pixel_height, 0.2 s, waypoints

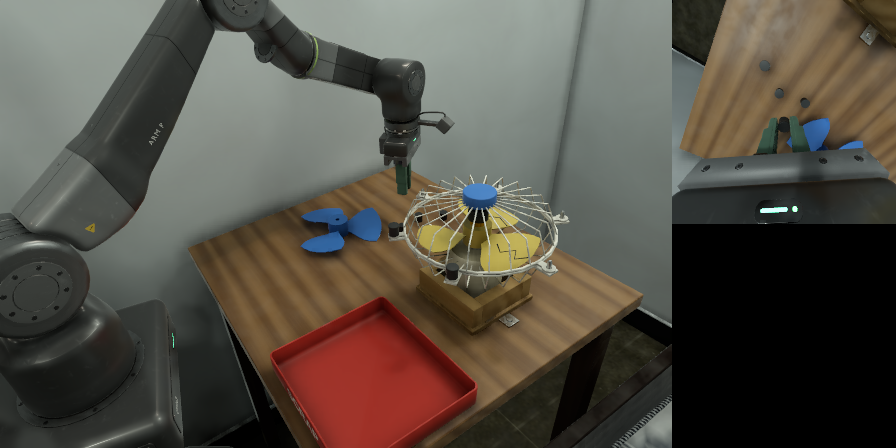R 93 482 852, 0 100 -1, -38 -1 -92, 17. Camera 571, -6 55 83, 99 11 0

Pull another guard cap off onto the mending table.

R400195047501486500498
